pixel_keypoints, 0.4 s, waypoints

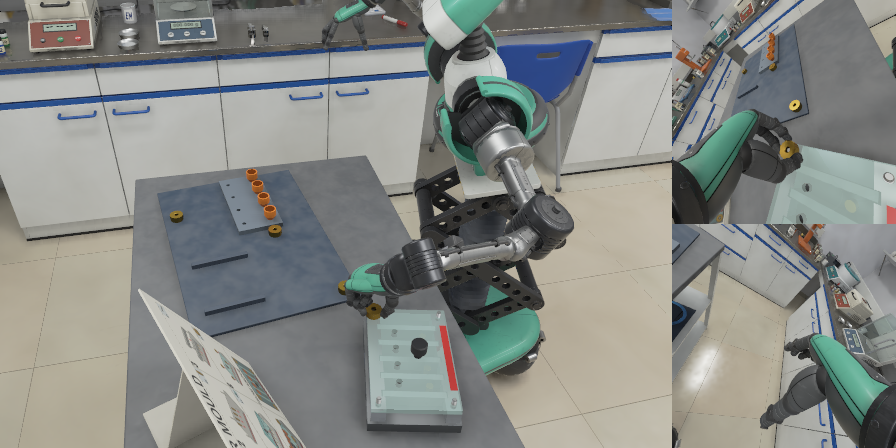R 29 -523 1714, -2 79 62, -100 -3 0, 96, tips 15 -12 123, 21 106 124, 4 106 125, -13 107 122, -28 104 102. L 68 158 1061, -4 79 61, 65 48 -59, 17, tips 29 -32 123, 24 -70 126, 3 -59 124, -10 -41 58, -20 -35 59. Base. Camera 844, 3 -79 -61

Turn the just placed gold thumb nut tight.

R510172501528235501489233501 L543551503549639497527611510t490512501i500495499m502483501r500500504l499497500 B500500500
